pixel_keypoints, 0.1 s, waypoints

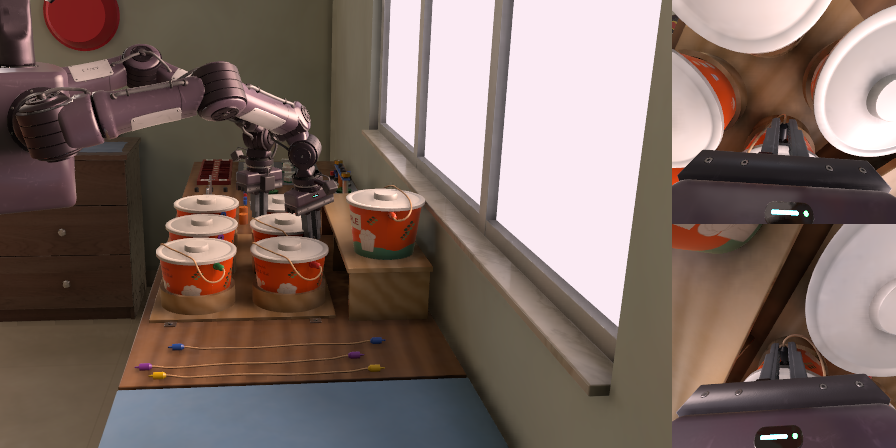R -56 27 1781, 7 91 40, -73 32 -60, 12. L -196 -19 1934, -3 96 29, 74 -17 65, 12. Base. Camera 644, 2 -96 -28

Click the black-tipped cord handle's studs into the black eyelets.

R470444502478512501470517503 L424419498428487497420489500 B500500500
